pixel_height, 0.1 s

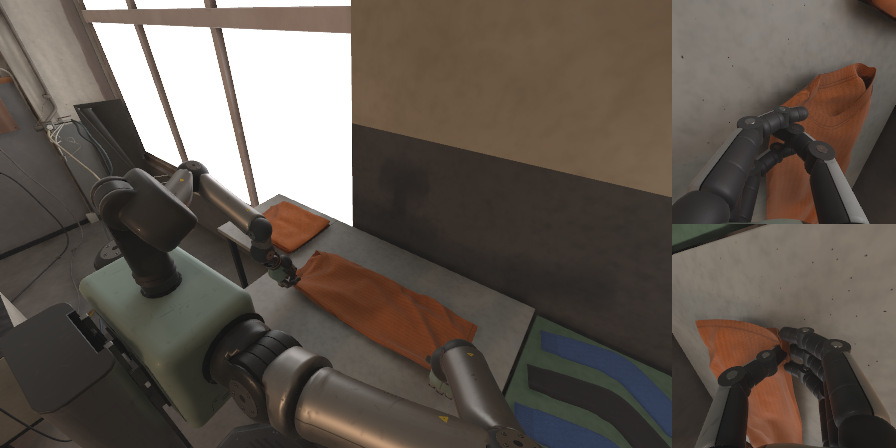R 275 866 452, 24 91 35, -58 42 -70, 0, tips 0 -5 143, 23 5 144, 0 12 147, -23 6 145. L -196 860 833, 26 90 35, 58 -43 69, 0, tips 0 -7 141, 23 15 138, 0 -19 152, -23 13 138. Base. Camera 924, -2 59 81, 100 4 0

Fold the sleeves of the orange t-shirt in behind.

R446379054500500500501t500505498i500500500m500492497r500499500 L291280060t500480483i500500500m500535484r500500500
